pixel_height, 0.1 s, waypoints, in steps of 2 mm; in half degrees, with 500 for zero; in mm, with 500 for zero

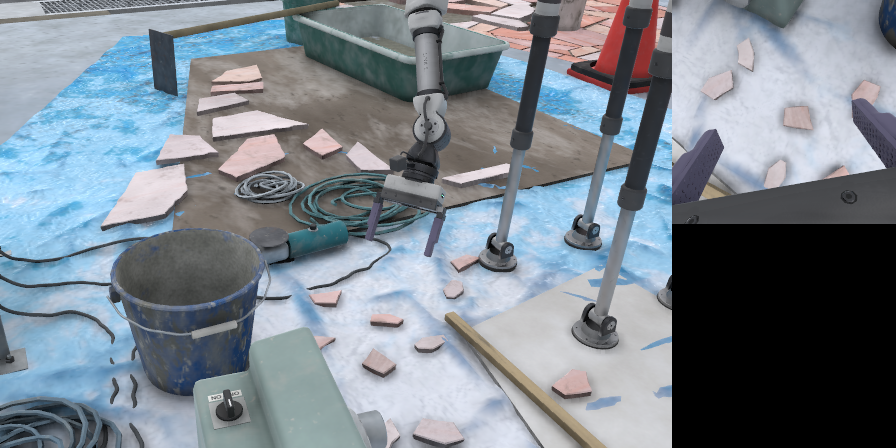R 141 647 1109, -27 80 -54, -89 1 46, 110. Camera 917, 2 48 88, 100 -3 0

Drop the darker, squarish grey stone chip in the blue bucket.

R396261113
